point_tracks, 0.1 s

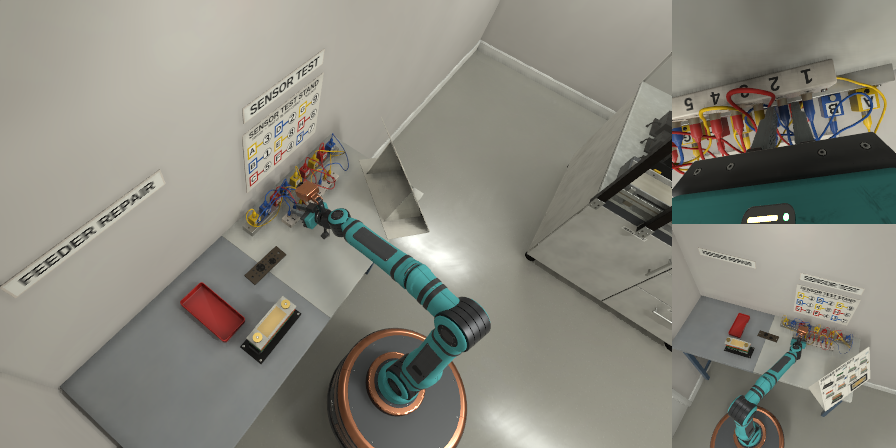R -155 -60 1529, -78 -25 58, -57 65 -49, 21. Camera 1339, 15 -51 -85
0: (318.7, 215.0, 1.460)
1: (299.1, 204.7, 1.539)
2: (292.7, 211.2, 1.519)

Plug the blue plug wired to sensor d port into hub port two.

0: (324.6, 215.2, 1.435)
1: (304.5, 203.9, 1.513)
2: (298.0, 210.4, 1.494)
